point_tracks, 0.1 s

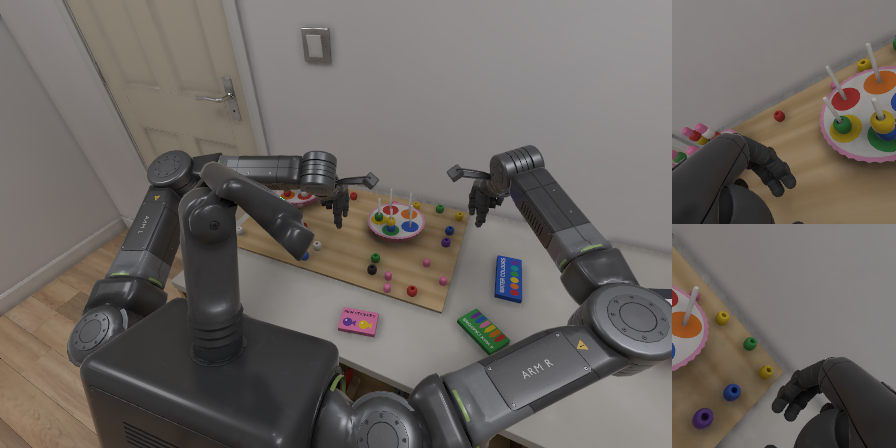R 344 -19 819, 6 77 63, 17 -63 75, 29, tips 15 25 124, 24 69 125, 6 69 125, -10 40 66, -21 39 59. L 11 -16 858, 7 77 64, -16 64 -75, 30, tips 15 -24 125, 24 -69 126, 7 -70 125, -10 -40 66, -22 -40 59. Base. Camera 1403, -7 -77 -64
0: (487.4, 172.5, 0.743)
1: (478.0, 221.6, 0.800)
2: (475.0, 209.2, 0.837)
3: (0.015, 0.025, 0.124)
4: (0.024, 0.069, 0.125)
5: (0.006, 0.069, 0.125)
6: (-0.010, 0.040, 0.066)
7: (-0.021, 0.039, 0.059)
10: (336.1, 176.6, 0.782)
11: (337.9, 223.1, 0.839)
12: (340.9, 210.7, 0.877)
13: (0.015, -0.024, 0.125)
14: (0.024, -0.069, 0.126)
15: (0.007, -0.070, 0.125)
16: (-0.010, -0.040, 0.066)
17: (-0.022, -0.040, 0.059)
base: (0.000, 0.000, 0.000)

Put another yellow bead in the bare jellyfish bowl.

0: (479.1, 166.5, 0.791)
1: (470.8, 213.1, 0.849)
2: (468.5, 201.7, 0.886)
10: (319.3, 188.7, 0.798)
11: (321.6, 233.6, 0.855)
12: (325.6, 221.2, 0.893)
13: (0.015, -0.025, 0.125)
14: (0.024, -0.070, 0.126)
